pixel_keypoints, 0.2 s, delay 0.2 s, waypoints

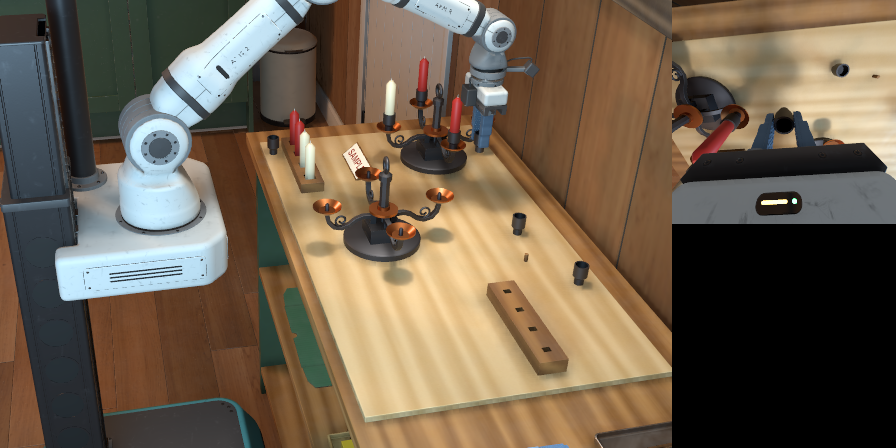R 289 -173 1898, -3 85 52, 24 51 -83, 26. Base. Camera 998, 3 -85 -52

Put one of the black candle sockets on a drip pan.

R624314456614393457620407459 B500500500
